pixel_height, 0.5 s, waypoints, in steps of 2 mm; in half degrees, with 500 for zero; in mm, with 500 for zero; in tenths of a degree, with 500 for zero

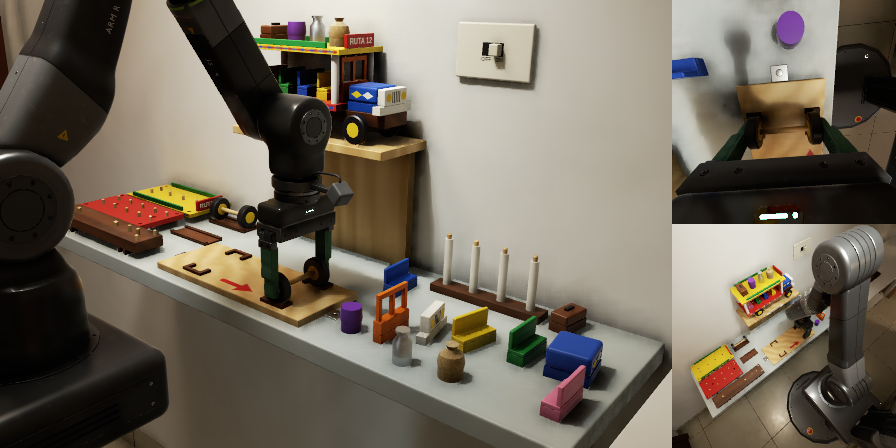R -53 386 913, 0 100 -1, -66 -1 -75, 93. Base. Camera 1222, 0 32 95, 100 -1 0

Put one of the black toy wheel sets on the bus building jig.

R297277418501499499511 B500500500
